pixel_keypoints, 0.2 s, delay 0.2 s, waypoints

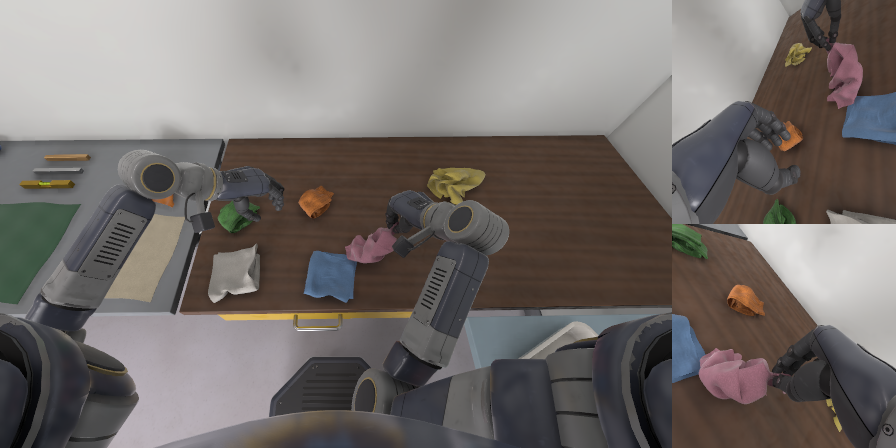R 137 5 638, -6 42 90, -43 -83 36, 0, tips 15 41 125, 22 53 126, 6 52 126, -13 47 122, -28 49 109. L -154 -29 608, 12 47 88, -83 54 -17, 36, tips 15 -22 124, 21 -72 125, 4 -72 125, -12 -73 122, -28 -74 109. Base. Head 0 57. Camera 1469, 0 -54 -84

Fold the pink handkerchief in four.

R583474518569515516563505516t505540477i497477489m499488494r500500500l500500500 L408429500t500500500i500500500m500500500r500500500l500500500 B501501500
